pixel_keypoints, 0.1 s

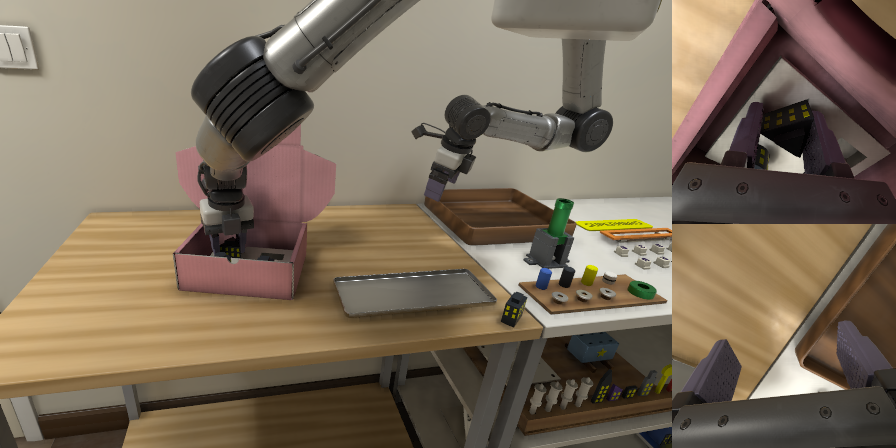R 252 -94 945, -14 76 63, 56 -47 69, 94. L -225 44 827, -12 84 53, 90 -14 42, 40. Base. Camera 1239, 5 -91 -41

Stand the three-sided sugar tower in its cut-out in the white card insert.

L390455500409525504373534496 B500500500
